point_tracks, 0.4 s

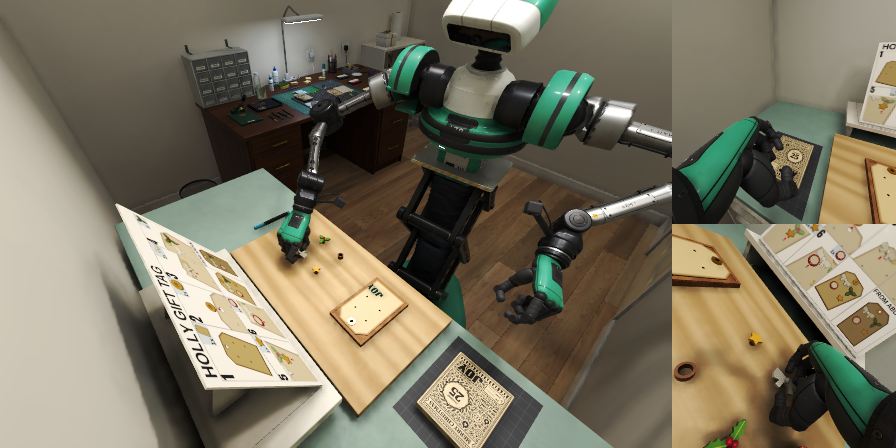R -109 95 888, -4 77 63, -43 56 -71, 17, tips 17 24 107, 17 70 108, 6 43 74, -10 41 66, -22 39 59. L 324 170 595, -65 63 43, 8 -50 86, 14, tips 17 -26 106, 17 -68 108, 7 -43 74, -10 -40 66, -21 -39 60. Base. Camera 1543, 0 -74 -67
0: (296.2, 223.7, 0.812)
1: (301.1, 251.2, 0.901)
2: (294.6, 259.2, 0.875)
3: (0.017, 0.024, 0.107)
4: (0.017, 0.070, 0.108)
5: (0.006, 0.043, 0.074)
6: (-0.010, 0.041, 0.066)
7: (-0.022, 0.039, 0.059)
10: (557.3, 274.9, 0.544)
11: (495.6, 302.4, 0.610)
12: (502.3, 315.3, 0.581)
13: (0.017, -0.026, 0.106)
14: (0.017, -0.068, 0.108)
15: (0.007, -0.043, 0.074)
16: (-0.010, -0.040, 0.066)
17: (-0.021, -0.039, 0.060)
base: (0.000, 0.000, 0.000)

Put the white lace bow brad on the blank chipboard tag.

0: (296.5, 225.7, 0.817)
1: (301.4, 252.7, 0.906)
2: (294.8, 260.9, 0.880)
3: (0.017, 0.024, 0.106)
5: (0.006, 0.043, 0.073)
7: (-0.021, 0.040, 0.059)
13: (0.017, -0.026, 0.107)
17: (-0.021, -0.038, 0.060)
